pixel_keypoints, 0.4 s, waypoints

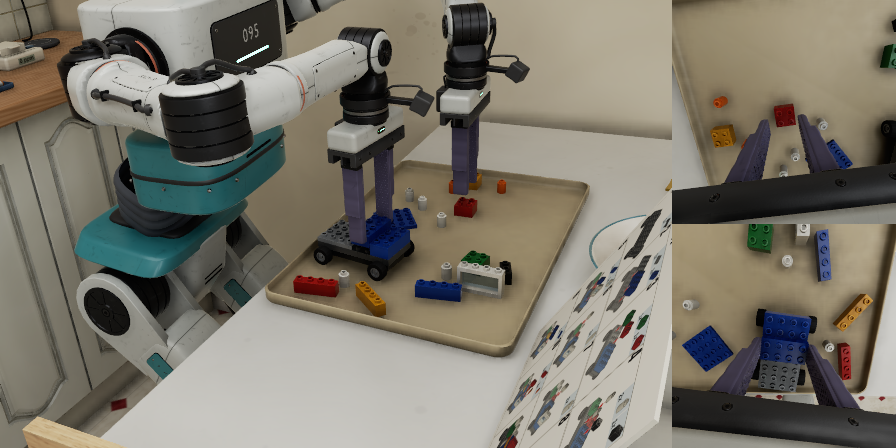R 53 0 1075, 7 89 45, -58 41 -71, 62. L 217 -72 1208, 7 89 45, -42 44 -79, 40. Base. Camera 1310, -7 -89 -45

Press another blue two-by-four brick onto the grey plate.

R531396505548493500522523509 B500500500
